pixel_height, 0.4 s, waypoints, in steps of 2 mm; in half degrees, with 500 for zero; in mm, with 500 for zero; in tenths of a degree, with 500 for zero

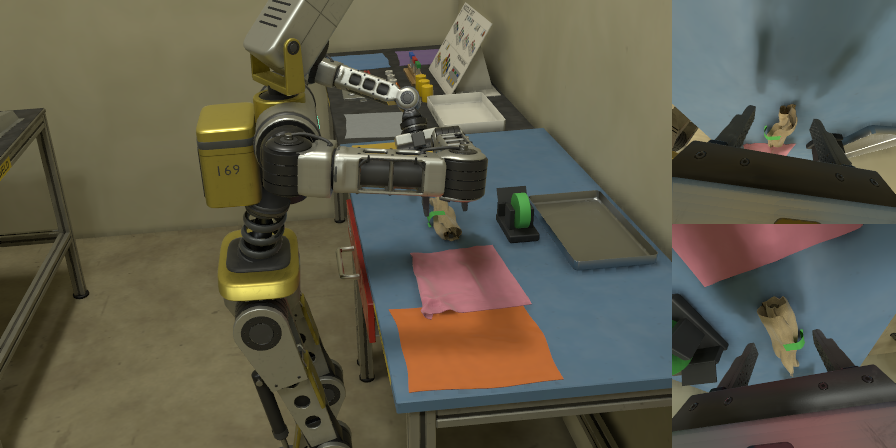R 206 760 1600, 3 92 40, -100 6 -7, 77. L 183 775 1809, 16 84 -52, 99 -14 7, 77. Base. Camera 1713, -3 44 90, 100 6 0

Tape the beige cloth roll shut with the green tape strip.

R443205472481501502503 L425178468
